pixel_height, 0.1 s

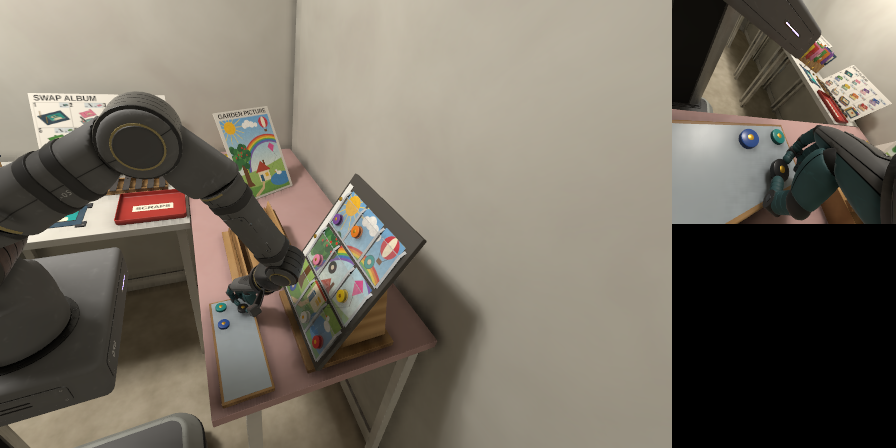R -151 591 494, -1 100 1, -85 -1 52, 11, tips 14 22 90, 15 54 91, 6 37 56. Base. Camera 611, 6 56 83, 99 -11 0

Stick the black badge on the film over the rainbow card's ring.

R243308021500500500498t500501499i500497499m500500502
